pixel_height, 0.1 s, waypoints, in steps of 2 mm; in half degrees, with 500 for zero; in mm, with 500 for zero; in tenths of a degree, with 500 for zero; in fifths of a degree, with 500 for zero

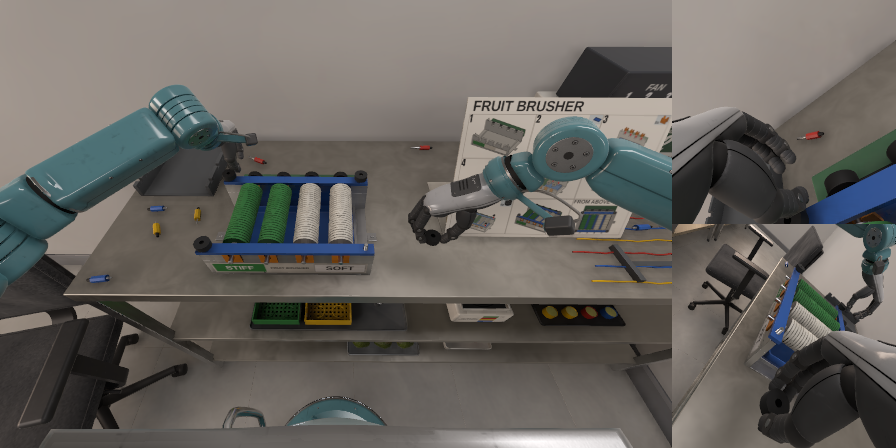R 179 386 279, 0 100 0, -98 0 22, 22, tips 16 27 124, 24 64 125, 7 64 125. L -234 384 489, -2 99 12, 19 12 -97, 28, tips 17 -29 123, 24 -72 126, 6 -72 125. Base. Head 0 52. Camera 1358, 0 78 62, 100 0 0

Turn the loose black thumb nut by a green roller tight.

R432235486500500500485t500512496i499496499m500493498 L230167487497500499509t501510502i500500500m500500500 B500500501 E499500
